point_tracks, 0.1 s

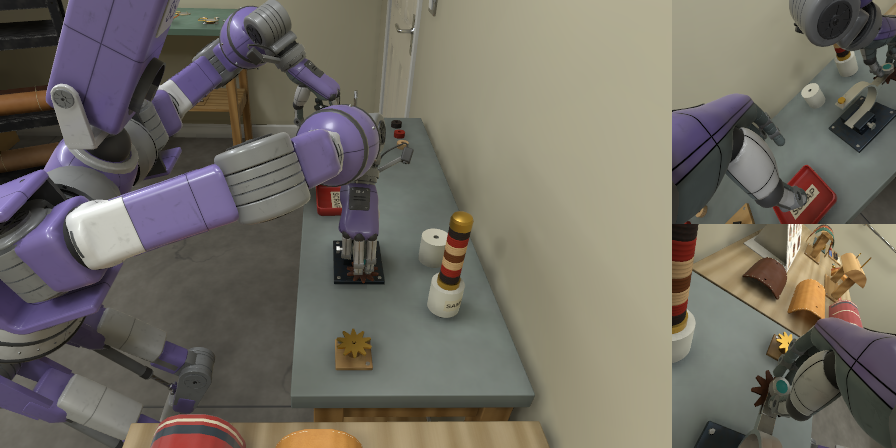R 49 65 822, -2 81 59, -7 59 -81, 20, tips 15 29 124, 24 65 125, 6 64 125, -10 40 66. L -35 -196 964, -2 81 59, -97 -16 18, 38, tips 15 -10 125, 15 -83 125, 6 -43 75, -10 -40 66. Base. Camera 629, 2 -81 -59
0: (366.4, 203.0, 0.752)
1: (362.6, 252.3, 0.838)
2: (362.2, 267.0, 0.806)
3: (0.015, 0.029, 0.124)
4: (0.024, 0.065, 0.125)
5: (0.006, 0.064, 0.125)
6: (-0.010, 0.040, 0.066)
10: (317.9, 70.8, 0.893)
11: (304.6, 127.0, 0.969)
12: (331.5, 130.4, 0.959)
13: (0.015, -0.010, 0.125)
14: (0.015, -0.083, 0.125)
15: (0.006, -0.043, 0.075)
16: (-0.010, -0.040, 0.066)
base: (0.000, 0.000, 0.000)

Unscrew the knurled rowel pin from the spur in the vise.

0: (366.5, 203.0, 0.752)
1: (361.8, 255.0, 0.832)
2: (363.0, 264.2, 0.812)
3: (0.016, 0.034, 0.123)
4: (0.023, 0.064, 0.125)
5: (0.006, 0.062, 0.124)
6: (-0.010, 0.041, 0.065)
10: (317.8, 70.8, 0.894)
11: (304.4, 127.0, 0.969)
12: (331.5, 130.4, 0.959)
15: (0.006, -0.044, 0.074)
16: (-0.010, -0.040, 0.065)
